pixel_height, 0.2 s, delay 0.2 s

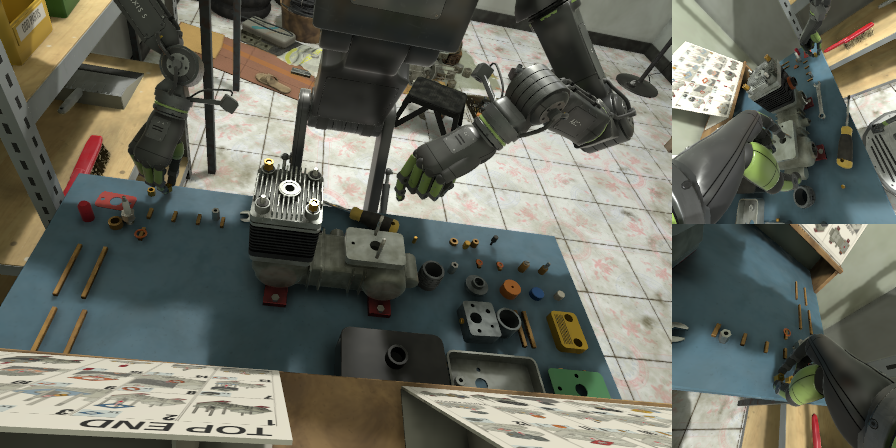R -216 634 610, -1 100 0, -32 0 -95, 1, tips 15 35 124, 16 57 125, 6 44 69, -9 40 61, -20 39 55. L 232 480 518, 0 100 0, 95 0 30, 39, tips 15 -10 124, 15 -84 125, 7 -43 74, -10 -40 66, -21 -39 60. Base. Camera 662, 13 74 66, 98 -18 0

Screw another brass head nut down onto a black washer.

R166180040500500500499t502514496i502487495m500500496r499501496l500501498 L421191182500500500500t500501501i500500500m500500499r500500499l500500500 B500500500
